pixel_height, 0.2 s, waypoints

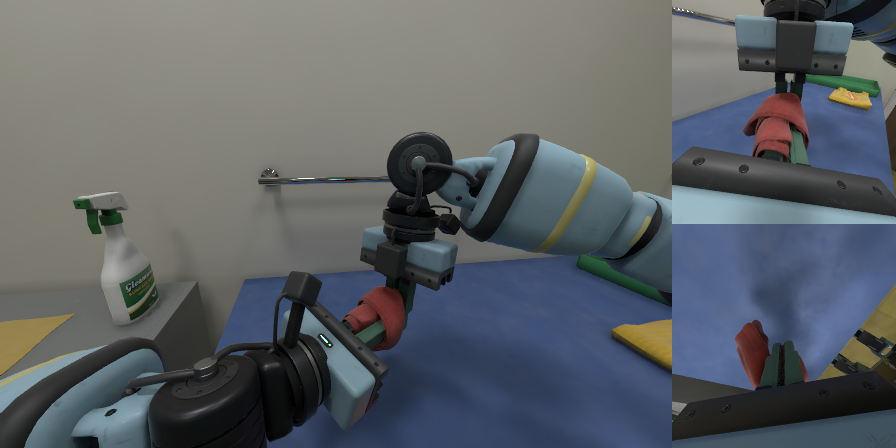R 83 230 277, -8 99 -10, 70 -2 -72, 4. L 61 219 261, 71 14 69, 67 15 -73, 5. Base. Head -8 18. Camera 374, 0 31 95, 100 0 0

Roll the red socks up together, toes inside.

R395315146508502494499 L381318154509501493502 B500500500
